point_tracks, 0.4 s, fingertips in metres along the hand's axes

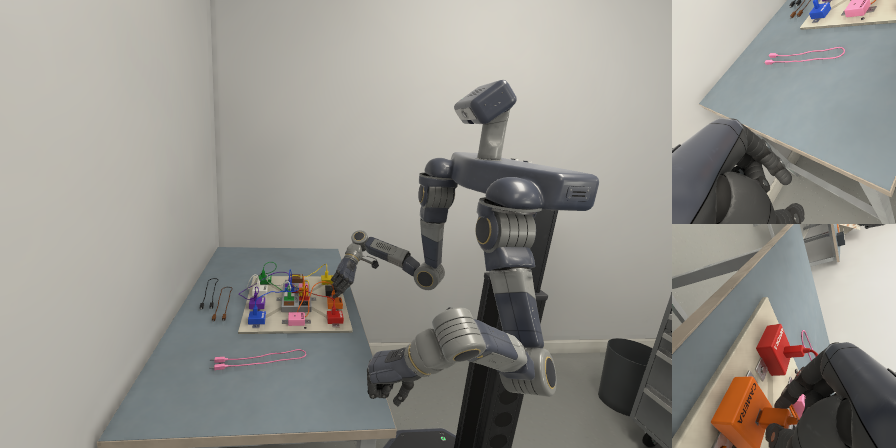R -4 264 1363, -61 79 11, 10 21 -97, 4, tips 14 33 124, 16 60 125, 7 45 63, -10 43 56, -22 42 51. L 106 343 721, 1 92 39, 88 18 -45, 9, tips 14 -30 124, 15 -64 125, 6 -44 74, -10 -40 66, -21 -39 60. Base. Camera 1485, 5 -96 -27
0: (353.4, 268.2, 1.351)
1: (333.7, 291.6, 1.375)
2: (334.3, 294.1, 1.352)
3 thumb: (0.014, 0.033, 0.124)
4 index: (0.016, 0.060, 0.125)
5 middle: (0.007, 0.045, 0.063)
6 ring: (-0.010, 0.043, 0.056)
7 little: (-0.022, 0.042, 0.051)
10: (390.9, 347.2, 0.675)
11: (394.9, 397.5, 0.715)
12: (381.1, 391.8, 0.728)
13 thumb: (0.014, -0.030, 0.124)
14 index: (0.015, -0.064, 0.125)
15 middle: (0.006, -0.044, 0.074)
16 ring: (-0.010, -0.040, 0.066)
17 little: (-0.021, -0.039, 0.060)
base: (0.000, 0.000, 0.000)

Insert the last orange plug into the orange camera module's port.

0: (352.9, 269.9, 1.354)
1: (333.4, 293.5, 1.376)
2: (333.9, 295.6, 1.357)
3 thumb: (0.020, 0.062, 0.112)
4 index: (0.022, 0.032, 0.112)
5 middle: (0.007, 0.045, 0.064)
7 little: (-0.021, 0.042, 0.051)
10: (390.6, 347.2, 0.675)
11: (394.6, 397.5, 0.715)
12: (380.9, 391.8, 0.728)
13 thumb: (0.015, -0.030, 0.124)
